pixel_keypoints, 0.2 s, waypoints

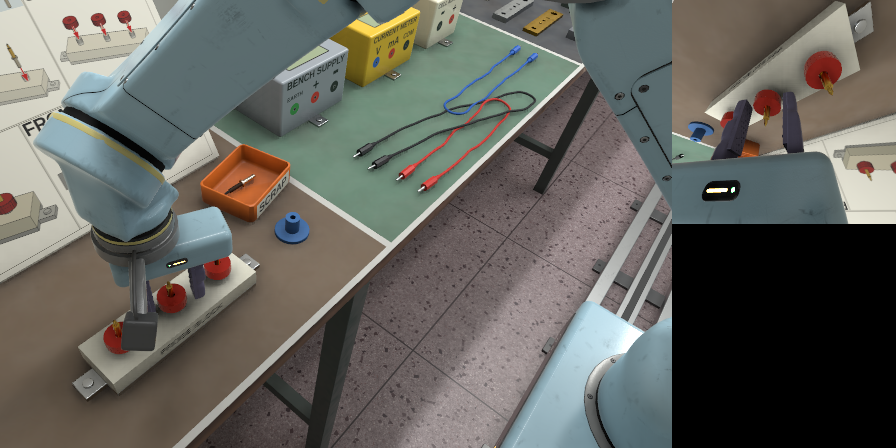R -180 74 514, -11 69 72, -88 26 -39, 38. Camera 490, 11 -68 -72

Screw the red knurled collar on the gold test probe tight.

R304492492345591506300649479
